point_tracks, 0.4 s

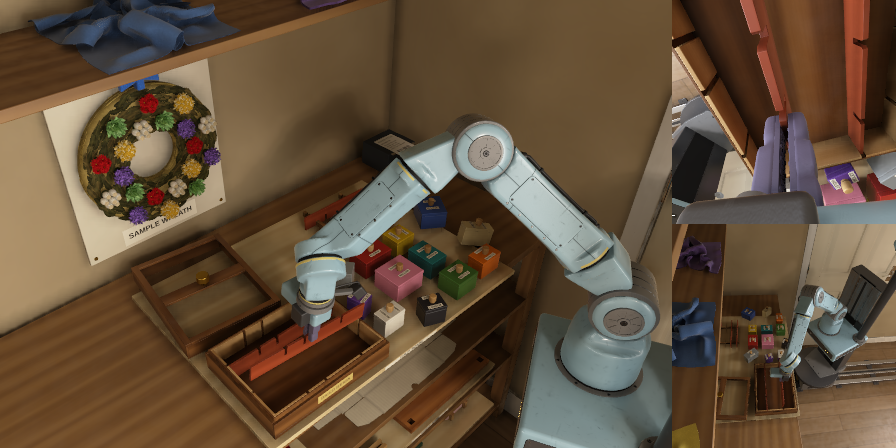R -48 210 1196, -10 76 64, -64 -55 54, 4. Camera 1015, 0 -80 -60
0: (315.6, 289.2, 1.119)
1: (314.1, 336.1, 1.190)
2: (306.6, 328.3, 1.203)

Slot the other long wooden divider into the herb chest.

0: (315.9, 291.0, 1.119)
1: (313.9, 337.3, 1.191)
2: (307.4, 330.6, 1.202)
